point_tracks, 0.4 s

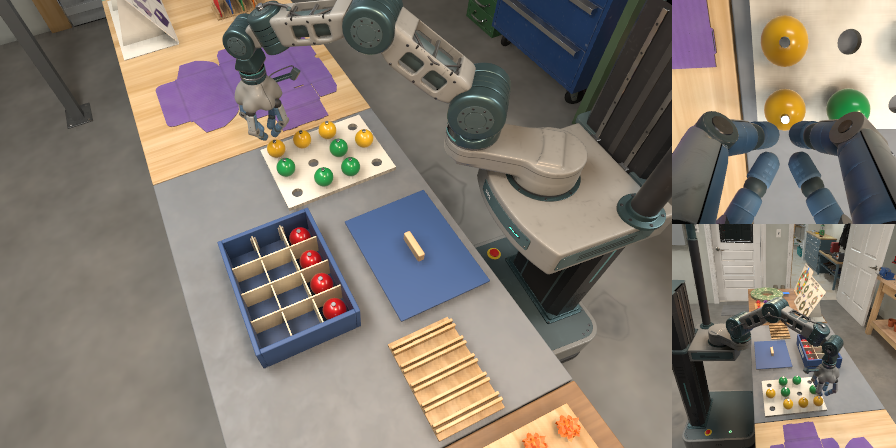R -175 -241 1191, 7 58 81, -36 77 -52, 19, tips 0 -19 157, 20 0 158, 0 19 158, -19 0 157. Base. Camera 931, -7 -57 -82
0: (256.5, 90.2, 1.093)
1: (269.5, 123.1, 1.201)
2: (262.7, 133.5, 1.181)
3: (0.000, -0.019, 0.157)
4: (0.020, 0.000, 0.158)
5: (0.000, 0.019, 0.158)
6: (-0.019, 0.000, 0.157)
base: (0.000, 0.000, 0.000)

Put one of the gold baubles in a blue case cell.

0: (259.4, 93.3, 1.102)
1: (271.9, 125.6, 1.210)
2: (265.3, 135.9, 1.189)
